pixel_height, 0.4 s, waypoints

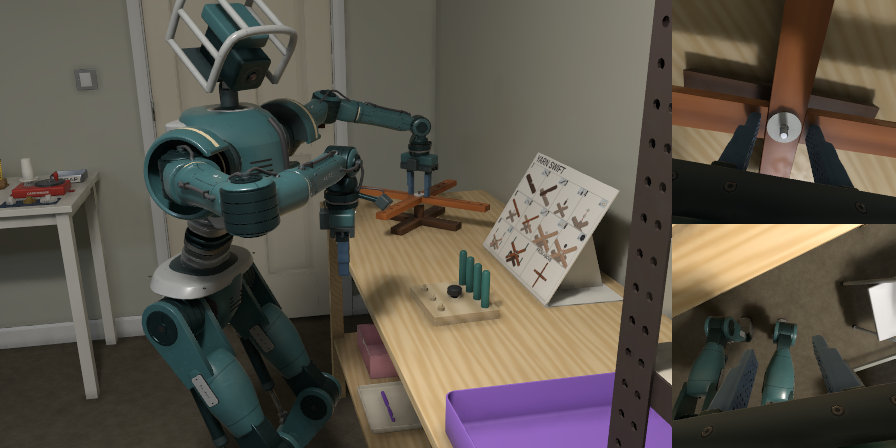R 1 487 1258, 0 100 1, -3 1 -100, 58. L 244 556 2039, 0 100 1, 78 0 -62, 48. Base. Camera 659, -1 31 95, 100 3 0

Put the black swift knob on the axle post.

R343262172 L418188111
